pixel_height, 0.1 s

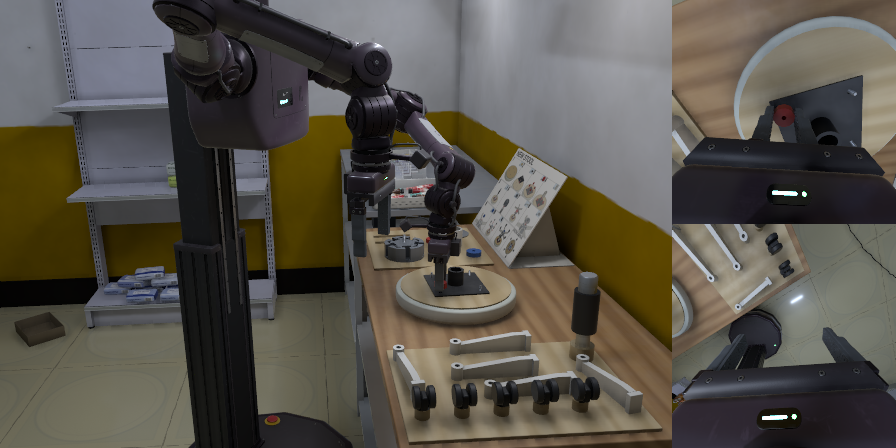R 52 356 1042, 0 100 0, -39 0 -92, 110. L 237 619 1457, 0 100 -1, 30 1 95, 29. Base. Camera 693, -1 30 95, 100 3 0

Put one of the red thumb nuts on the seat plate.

R371237337500500500500 L439284068500500500472 B500500500
